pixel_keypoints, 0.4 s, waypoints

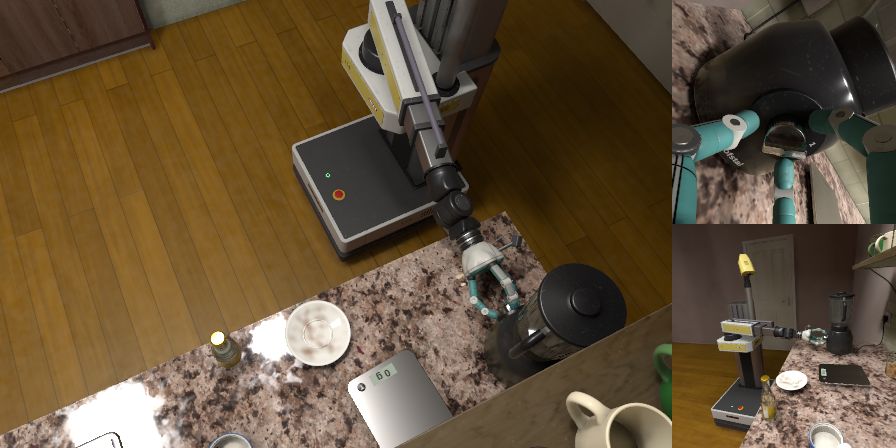R 375 180 1239, 43 86 -27, -74 16 -65, 46, tips 0 -31 147, 27 16 147, -27 16 147. Camera 1268, 3 -43 -90

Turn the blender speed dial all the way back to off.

R641549500675616498661625502t500505500i495497500m505497500
